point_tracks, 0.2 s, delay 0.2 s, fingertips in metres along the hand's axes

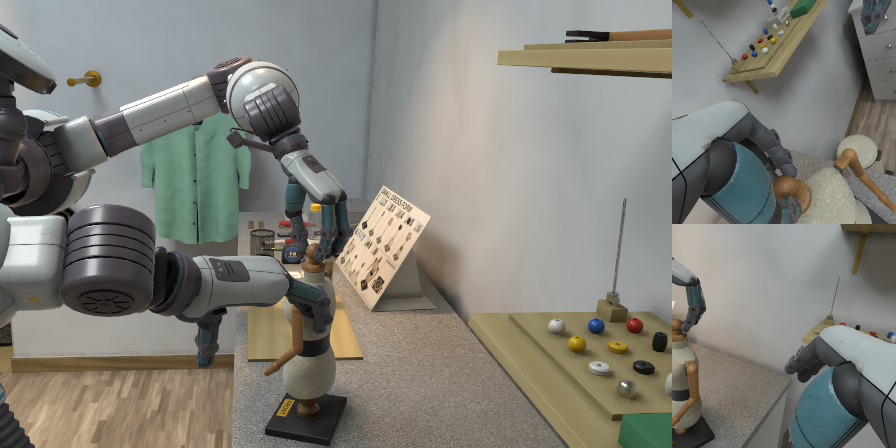R -94 137 784, 8 69 71, 92 -33 22, 119, tips 21 -14 152, 30 130 154, 6 130 155. L -38 41 1104, -4 97 26, -83 -17 53, 20, tips 23 -37 152, 34 -78 155, 8 -78 154. Base. Camera 660, 5 -97 -25
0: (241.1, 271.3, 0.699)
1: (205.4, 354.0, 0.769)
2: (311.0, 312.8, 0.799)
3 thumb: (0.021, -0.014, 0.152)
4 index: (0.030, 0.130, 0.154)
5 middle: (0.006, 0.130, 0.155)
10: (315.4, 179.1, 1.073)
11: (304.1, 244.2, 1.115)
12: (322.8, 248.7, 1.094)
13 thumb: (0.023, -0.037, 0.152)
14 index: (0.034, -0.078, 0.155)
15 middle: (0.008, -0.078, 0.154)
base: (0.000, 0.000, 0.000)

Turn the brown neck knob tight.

0: (241.7, 271.8, 0.698)
1: (205.8, 354.4, 0.769)
2: (311.5, 313.3, 0.799)
10: (315.9, 182.6, 1.075)
11: (308.8, 247.9, 1.115)
12: (317.9, 251.6, 1.097)
13 thumb: (0.023, -0.071, 0.138)
14 index: (0.030, -0.058, 0.147)
15 middle: (0.008, -0.062, 0.147)
